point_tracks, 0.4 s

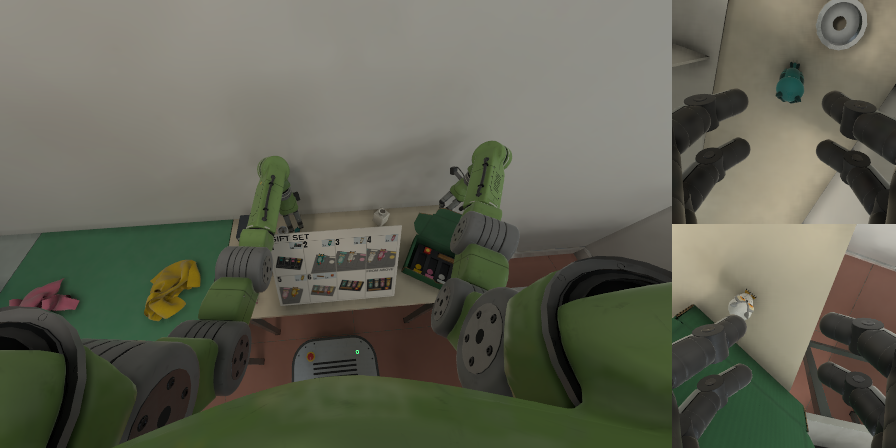R 440 -63 851, 1 49 87, 92 -35 19, 45, tips 18 -31 147, 18 30 146, -18 31 146, -18 -31 146. L -162 -11 861, 9 58 81, -37 -73 57, 45, tips 18 31 147, 18 -30 146, -18 -31 147, -18 31 147. Base. Head -5 58. Camera 1656, 0 -53 -85
0: (466.8, 186.3, 0.747)
1: (443.8, 209.2, 0.845)
2: (457.8, 203.4, 0.857)
3: (0.018, -0.031, 0.147)
4: (0.018, 0.030, 0.146)
5: (-0.018, 0.031, 0.146)
6: (-0.018, -0.031, 0.146)
10: (284.4, 199.2, 0.763)
11: (290.6, 214.0, 0.879)
12: (295.1, 226.3, 0.842)
13: (0.018, 0.031, 0.147)
14: (0.018, -0.030, 0.146)
15: (-0.018, -0.031, 0.147)
16: (-0.018, 0.031, 0.147)
base: (0.000, 0.000, 0.000)
head: (-0.087, 1.013)

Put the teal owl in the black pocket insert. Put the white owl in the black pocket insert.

0: (452.4, 192.8, 0.773)
1: (430.0, 210.3, 0.881)
2: (447.3, 212.1, 0.876)
4: (0.018, 0.032, 0.147)
10: (291.8, 196.8, 0.771)
11: (295.2, 212.6, 0.885)
12: (301.2, 224.3, 0.849)
14: (0.018, -0.031, 0.146)
16: (-0.018, 0.030, 0.147)
